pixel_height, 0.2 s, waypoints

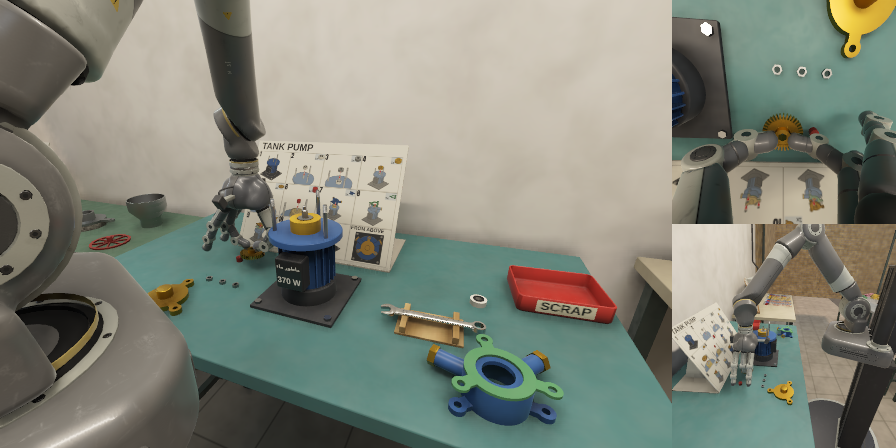R -202 318 681, -3 100 0, -93 -3 38, 11, tips 0 -20 159, 30 104 172, 0 15 161, -30 103 172. Camera 371, -1 36 93, 100 2 0

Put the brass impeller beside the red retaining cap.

R252257027501500500489t500514491i500498501m500479487r500499502
